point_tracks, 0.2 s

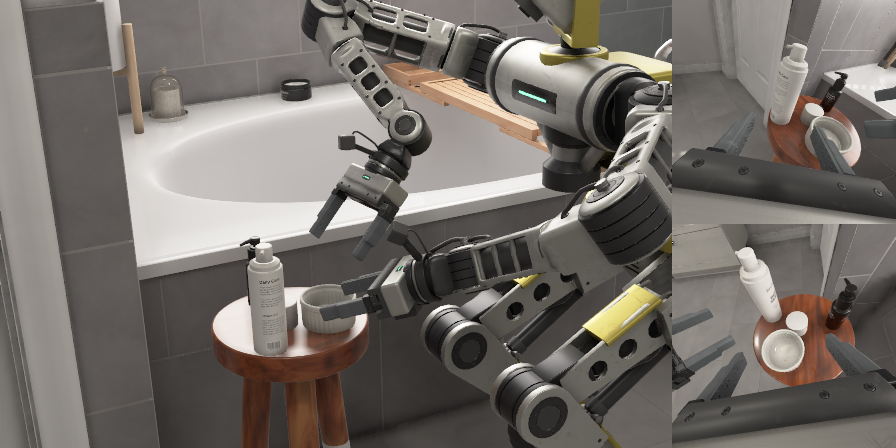R 4 26 1580, -55 83 -10, -56 -29 78, 110. L 6 110 1452, -86 24 44, 35 -35 87, 78. Camera 1227, -4 -93 -36
0: (379.0, 177.2, 1.592)
1: (361.3, 252.0, 1.530)
2: (315.2, 227.5, 1.630)
10: (413.1, 281.0, 1.399)
11: (350.4, 284.9, 1.494)
12: (327.4, 313.1, 1.410)

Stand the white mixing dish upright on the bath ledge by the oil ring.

0: (391.9, 200.1, 1.605)
1: (370.1, 272.4, 1.539)
2: (325.8, 246.8, 1.642)
10: (412.7, 280.6, 1.398)
11: (350.0, 284.3, 1.494)
12: (326.8, 312.4, 1.409)
